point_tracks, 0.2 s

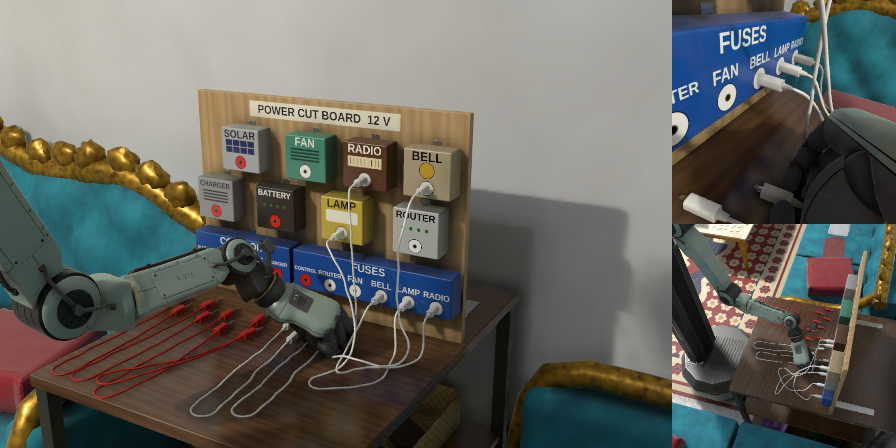R -14 229 1556, 21 72 66, 92 8 -39, 2, tips 23 41 128, 24 72 130, 8 52 89, -13 49 80. Base. Camera 694, -1 -95 -31
0: (313.1, 301.6, 1.478)
1: (322.3, 342.3, 1.561)
2: (333.0, 343.9, 1.552)
3: (0.023, 0.041, 0.128)
4: (0.024, 0.072, 0.130)
5: (0.008, 0.052, 0.089)
6: (-0.013, 0.049, 0.080)
base: (0.000, 0.000, 0.000)

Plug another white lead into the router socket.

0: (313.2, 301.8, 1.478)
1: (322.3, 342.5, 1.561)
2: (333.1, 344.1, 1.552)
3: (0.022, 0.040, 0.129)
4: (0.024, 0.073, 0.130)
